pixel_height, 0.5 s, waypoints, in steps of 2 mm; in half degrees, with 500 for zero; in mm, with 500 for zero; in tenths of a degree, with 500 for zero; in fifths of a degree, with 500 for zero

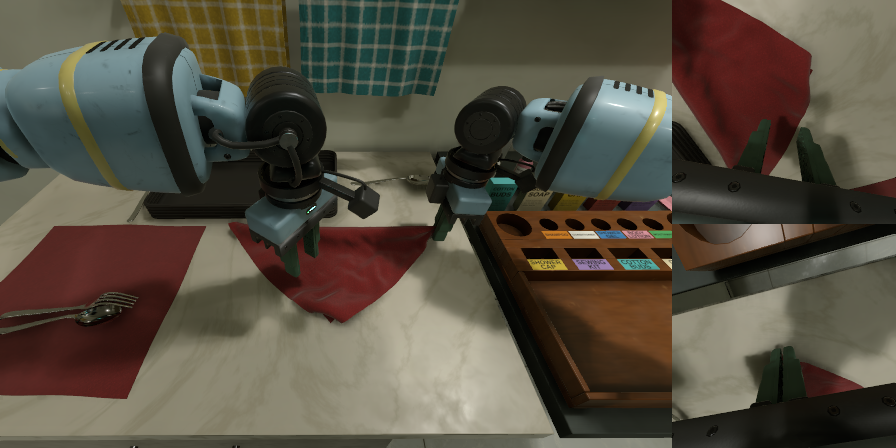R 184 374 354, -7 100 -1, -1 -1 -100, 2. L -49 326 258, -1 100 0, -57 0 -82, 32. Base. Head 0 45. Camera 1206, 0 71 71, 100 0 0

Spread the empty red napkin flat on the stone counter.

R438231416500500500498 L341285427500523500500 B500500500
